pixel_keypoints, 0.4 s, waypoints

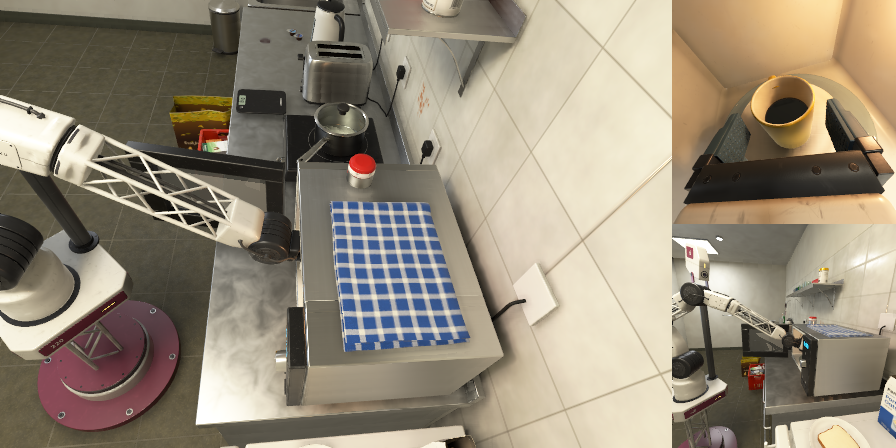R 20 87 937, 91 29 31, -4 79 -61, 94. Camera 936, 11 -60 -79

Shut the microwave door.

R426518470474514482469573481
